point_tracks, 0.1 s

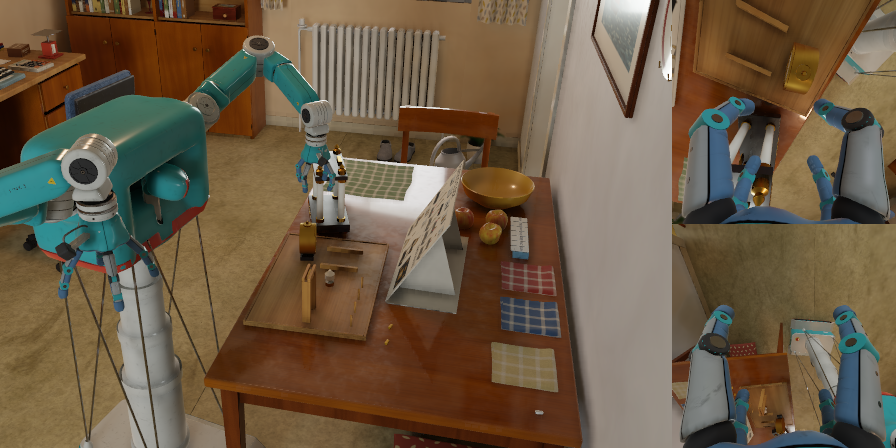R -372 94 1145, -2 87 48, -45 -44 78, 126, tips 0 -73 123, 72 0 123, 0 72 123, -72 0 123. L -61 -120 2044, -3 87 48, -53 40 -75, 85, tips 0 50 123, 49 0 123, 0 -49 123, -49 0 123. Base. Camera 1847, 2 -88 -48
0: (98.1, 215.7, 1.087)
1: (118.0, 303.6, 1.089)
2: (100.1, 258.6, 1.202)
3: (0.000, -0.073, 0.123)
4: (0.072, 0.000, 0.123)
5: (0.000, 0.072, 0.123)
6: (-0.072, 0.000, 0.123)
10: (314.9, 143.9, 1.986)
11: (304.0, 188.4, 2.005)
12: (323.9, 175.7, 2.084)
13: (0.000, 0.050, 0.123)
14: (0.049, 0.000, 0.123)
15: (0.000, -0.049, 0.123)
16: (-0.049, 0.000, 0.123)
base: (0.000, 0.000, 0.000)

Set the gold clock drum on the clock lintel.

10: (309.7, 161.8, 1.975)
11: (296.8, 205.7, 1.996)
12: (320.9, 193.6, 2.069)
15: (0.000, -0.050, 0.123)
16: (-0.050, 0.000, 0.123)
